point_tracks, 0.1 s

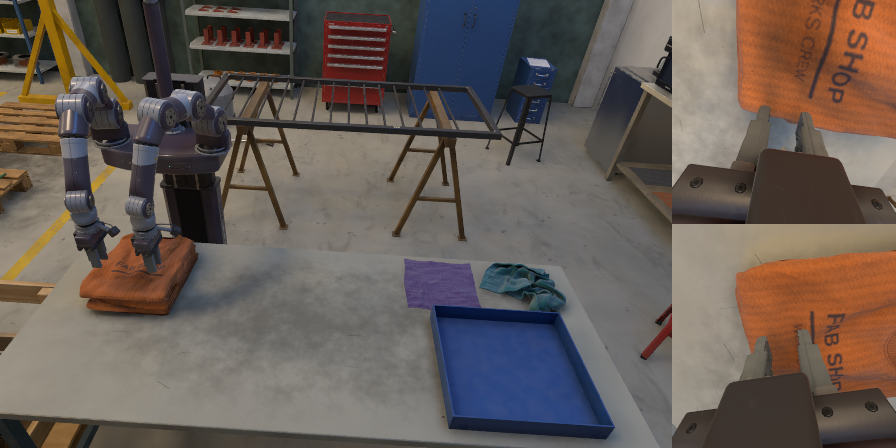R -758 116 1441, -4 82 58, 4 -58 82, 30. L -585 131 1443, -5 81 58, 5 -58 82, 30. Base. Camera 1952, 5 -81 -58
0: (88.4, 228.8, 1.372)
1: (94.9, 264.1, 1.421)
2: (102.3, 254.0, 1.462)
10: (145.8, 233.9, 1.374)
11: (155.9, 258.8, 1.464)
12: (150.0, 268.9, 1.423)
base: (0.000, 0.000, 0.000)

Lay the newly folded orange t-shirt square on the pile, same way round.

0: (87.5, 217.1, 1.388)
1: (93.9, 252.4, 1.437)
2: (101.2, 242.7, 1.478)
10: (152.7, 222.1, 1.393)
11: (162.4, 247.2, 1.483)
12: (156.8, 256.9, 1.442)
